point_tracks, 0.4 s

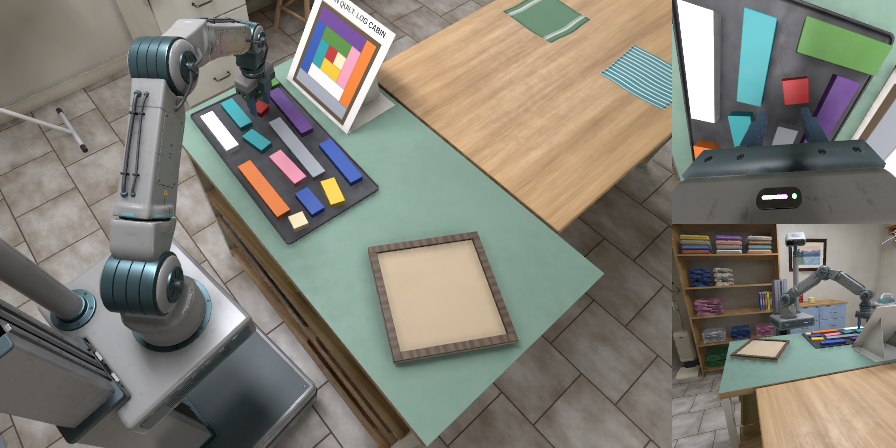R -217 -339 1263, 0 52 86, 56 -71 43, 48. Base. Camera 973, 1 -51 -86
0: (252.7, 70.3, 1.160)
1: (251.6, 111.6, 1.249)
2: (266.6, 97.4, 1.278)
base: (0.000, 0.000, 0.000)

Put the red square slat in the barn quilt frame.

0: (251.7, 68.4, 1.173)
1: (250.9, 109.2, 1.262)
2: (265.6, 95.0, 1.291)
